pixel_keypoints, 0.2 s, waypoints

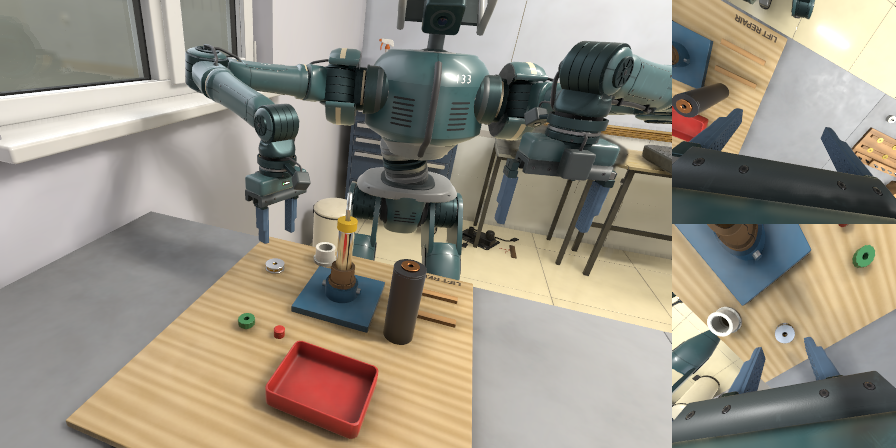R -115 13 736, -7 89 45, -65 30 -70, 56. L 309 -8 563, -7 89 45, 99 10 -5, 110. Base. Camera 456, 7 -89 -45

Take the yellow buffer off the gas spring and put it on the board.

R445385453460470458430486455 L731372500 B501501500
